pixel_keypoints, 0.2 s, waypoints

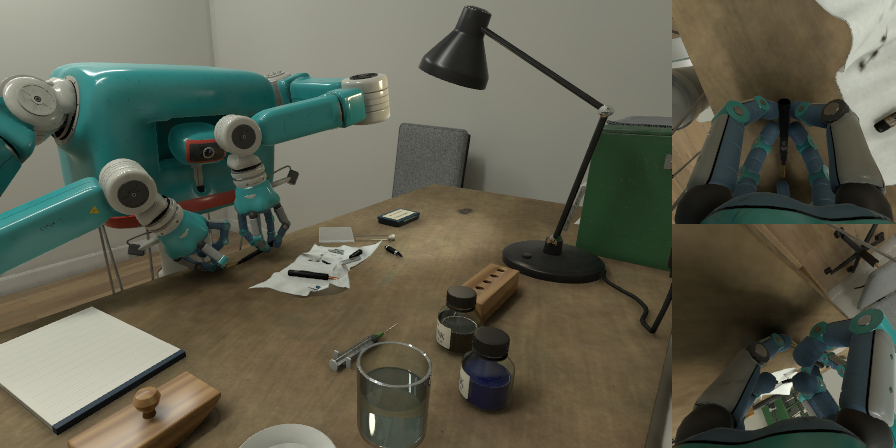R -212 72 772, 44 60 67, 53 -77 35, 6, tips 0 0 123, 19 0 91, 0 20 91, -19 0 91. L -130 38 828, 19 90 39, 98 -13 -18, 14, tips 0 14 122, 14 0 122, 0 -14 122, -14 0 122. Camera 315, -1 -95 -31

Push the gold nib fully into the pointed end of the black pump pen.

R336499500377569499388547501t500500500i500500500m500500500r500500501 L414441498436527500426529497t500495497i494502498m499507497r506502497
